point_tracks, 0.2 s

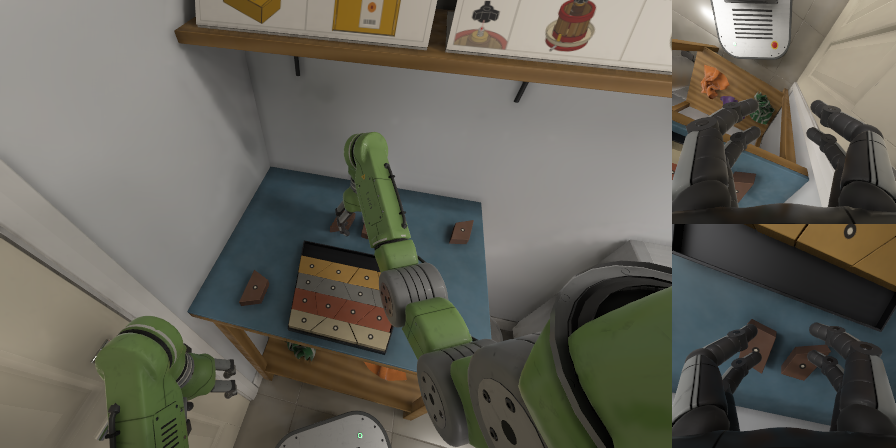R 64 5 831, 0 63 78, -99 10 -8, 57, tips 18 -37 147, 18 36 146, -18 37 147, -18 -36 146. L -251 325 584, 0 62 79, -96 22 -17, 58, tips 19 37 146, 18 -37 147, -18 -36 146, -18 37 147. Base. Camera 730, 0 -62 -79
0: (360.9, 194.5, 0.738)
1: (371.6, 223.4, 0.834)
2: (344.3, 226.1, 0.828)
3: (0.018, -0.037, 0.147)
4: (0.018, 0.036, 0.146)
5: (-0.018, 0.037, 0.147)
6: (-0.018, -0.036, 0.146)
10: (182.2, 375.1, 0.490)
11: (186.4, 394.6, 0.578)
12: (227.2, 382.3, 0.591)
13: (0.019, 0.037, 0.146)
14: (0.018, -0.037, 0.147)
15: (-0.018, -0.036, 0.146)
16: (-0.018, 0.037, 0.147)
base: (0.000, 0.000, 0.000)

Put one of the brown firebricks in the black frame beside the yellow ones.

0: (350.0, 182.2, 0.767)
1: (361.4, 214.8, 0.855)
2: (335.4, 209.8, 0.867)
4: (0.018, 0.037, 0.146)
6: (-0.018, -0.036, 0.147)
10: (182.1, 375.3, 0.490)
11: (186.2, 394.9, 0.578)
12: (227.3, 382.5, 0.591)
14: (0.018, -0.036, 0.147)
15: (-0.018, -0.037, 0.146)
